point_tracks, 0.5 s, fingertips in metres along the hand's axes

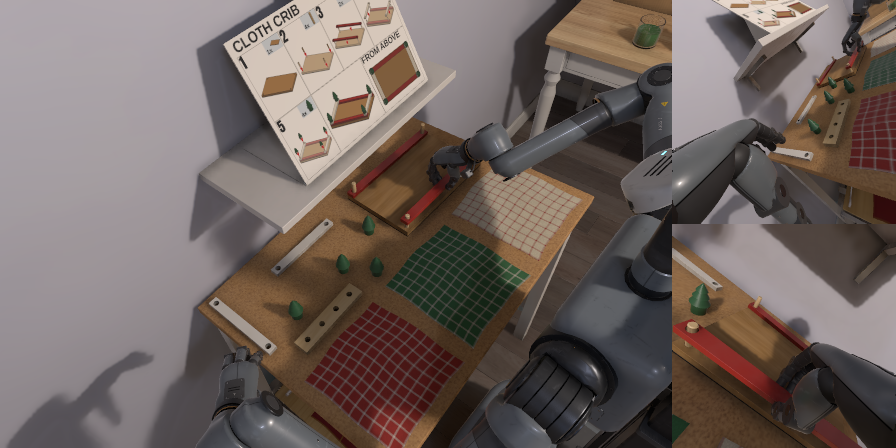R 289 -112 1352, 8 63 77, -73 -49 48, 19, tips 17 30 123, 25 66 124, 6 66 124, -14 43 57. L -152 308 947, 5 41 91, 18 89 -41, 96, tips 17 13 122, 29 -106 123, 6 -107 125, -18 -107 121. Base. Camera 1058, -9 -63 -77
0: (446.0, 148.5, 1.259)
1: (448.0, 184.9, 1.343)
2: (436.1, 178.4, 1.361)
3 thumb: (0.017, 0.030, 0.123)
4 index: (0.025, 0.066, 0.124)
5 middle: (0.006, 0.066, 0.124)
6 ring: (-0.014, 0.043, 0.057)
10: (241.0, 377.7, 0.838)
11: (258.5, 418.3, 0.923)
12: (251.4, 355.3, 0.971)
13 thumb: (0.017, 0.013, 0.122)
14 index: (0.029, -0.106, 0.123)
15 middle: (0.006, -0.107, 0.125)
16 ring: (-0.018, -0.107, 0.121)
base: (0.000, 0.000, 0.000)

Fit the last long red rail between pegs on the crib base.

0: (445.1, 153.8, 1.273)
1: (444.8, 188.3, 1.360)
2: (437.6, 184.3, 1.371)
3 thumb: (0.019, 0.047, 0.117)
4 index: (0.025, 0.058, 0.122)
5 middle: (0.006, 0.056, 0.120)
6 ring: (-0.013, 0.043, 0.057)
10: (240.9, 377.8, 0.838)
11: (258.4, 418.4, 0.923)
12: (251.4, 355.4, 0.971)
